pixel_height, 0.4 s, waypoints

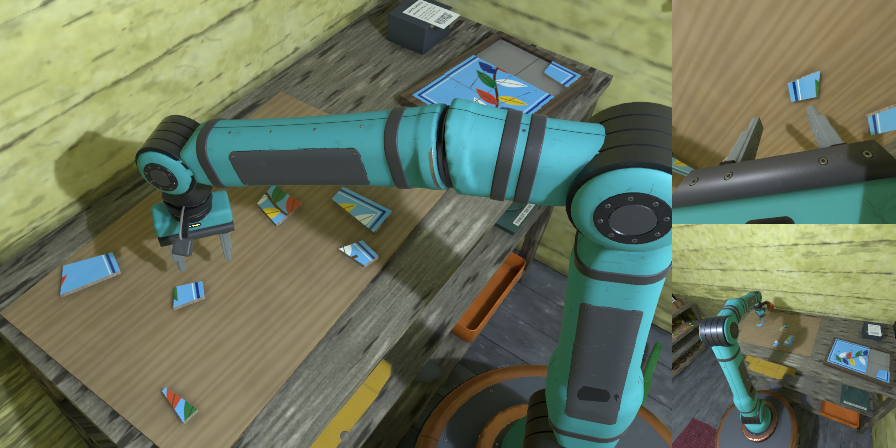R -209 782 600, 0 100 0, -96 0 -28, 62. Camera 856, 0 76 65, 100 0 0

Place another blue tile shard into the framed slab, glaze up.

R182276054500511500500
